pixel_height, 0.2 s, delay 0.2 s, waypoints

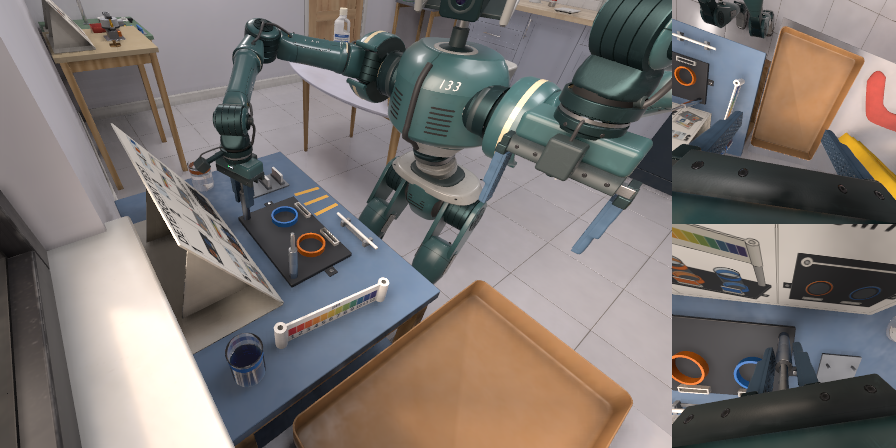R -195 524 656, 0 100 0, -83 0 56, 25. L 262 253 315, 0 100 0, 68 0 -74, 110. Base. Camera 599, 4 67 74, 100 -7 0

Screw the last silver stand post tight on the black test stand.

R244199075499398500500 L530215346 B499500500
